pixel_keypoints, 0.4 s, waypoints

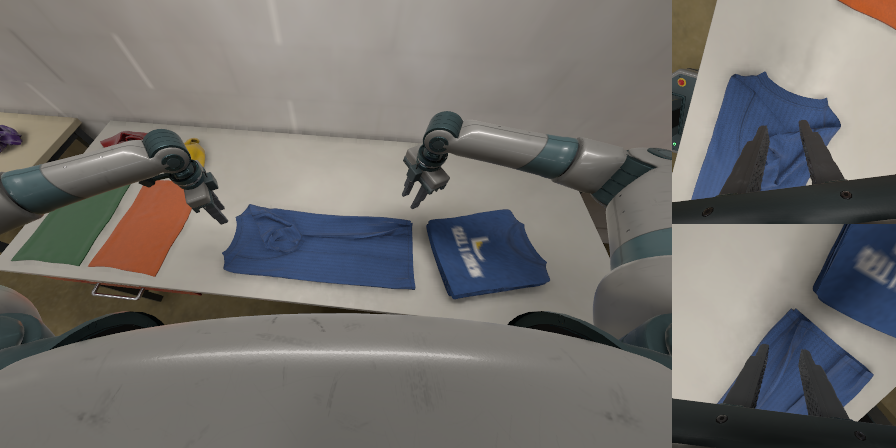R 238 -80 748, 1 46 89, 41 81 -42, 40. L -353 -31 722, 0 47 89, -41 -81 42, 40. Base. Head 0 62. Camera 1627, 0 -47 -88

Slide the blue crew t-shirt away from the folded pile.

R584424503567450502577471502 L365448503383472503387494503 B470432535
